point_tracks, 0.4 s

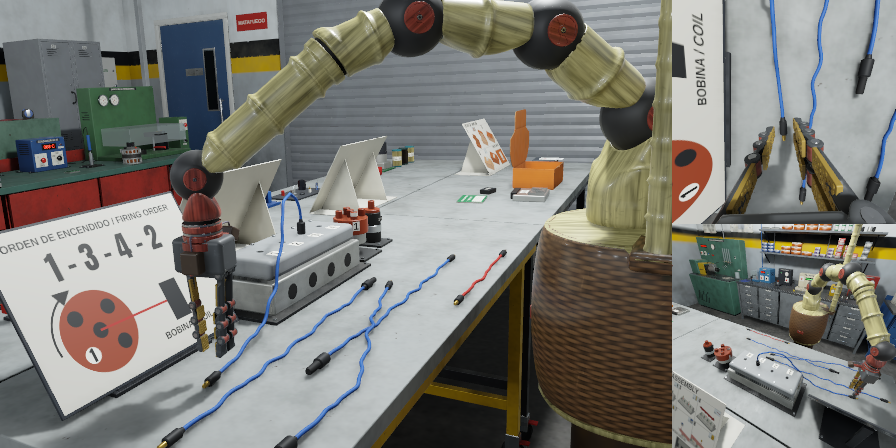R -206 194 1024, 5 97 22, 94 3 -34, 30. Base. Camera 480, -4 -97 -22
0: (205.6, 270.3, 0.998)
1: (199.6, 337.3, 1.033)
2: (225.5, 340.2, 1.016)
base: (0.000, 0.000, 0.000)

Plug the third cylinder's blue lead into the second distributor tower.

0: (207.3, 281.2, 1.001)
1: (200.5, 347.5, 1.036)
2: (226.4, 350.7, 1.020)
